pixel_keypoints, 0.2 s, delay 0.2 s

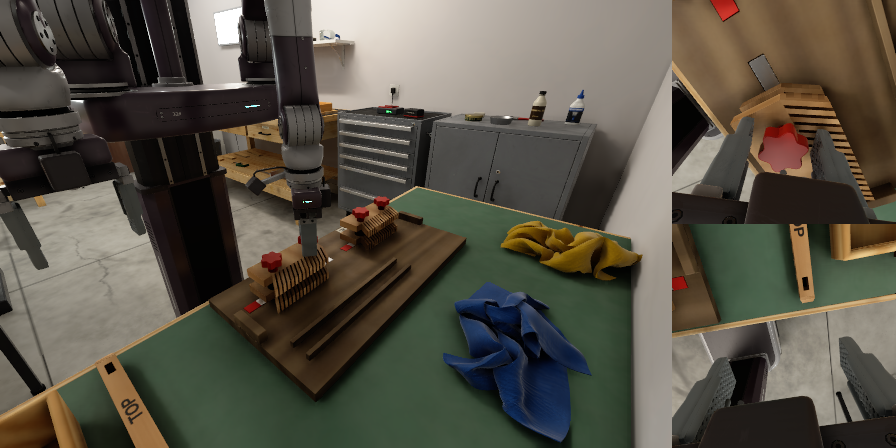R -313 19 383, 1 89 45, -65 35 -67, 94. L -56 35 600, 1 88 47, 18 46 -87, 52. Base. Camera 395, -1 -89 -46

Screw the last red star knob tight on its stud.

R215379500 L469440501478527544465521460 B500500500
